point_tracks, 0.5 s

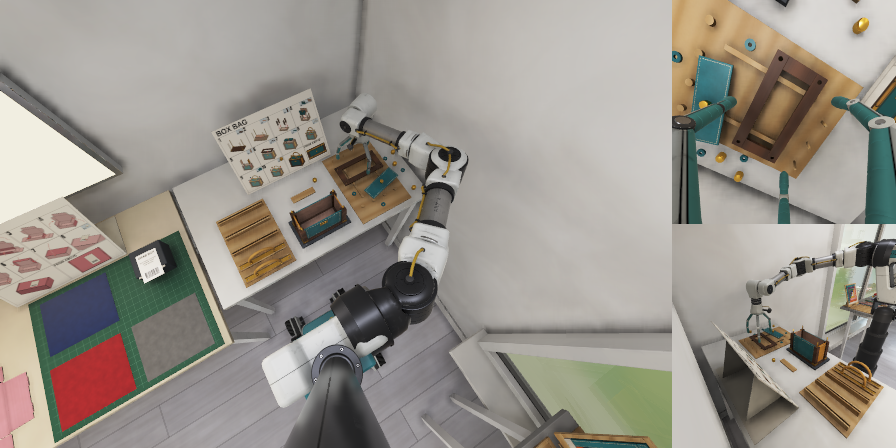R 95 -289 1248, 1 36 93, -50 -81 32, 156, tips 0 -84 199, 73 43 200, -73 42 199. Base. Camera 1131, 0 -36 -93
0: (358.7, 139.0, 1.136)
1: (367.5, 171.7, 1.220)
2: (346.5, 141.9, 1.276)
3: (0.000, -0.084, 0.199)
4: (0.073, 0.043, 0.200)
5: (-0.073, 0.042, 0.199)
base: (0.000, 0.000, 0.000)

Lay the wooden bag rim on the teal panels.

0: (358.3, 143.3, 1.163)
1: (367.0, 175.0, 1.248)
2: (346.0, 145.7, 1.303)
3: (0.000, -0.085, 0.199)
4: (0.074, 0.042, 0.199)
5: (-0.074, 0.042, 0.199)
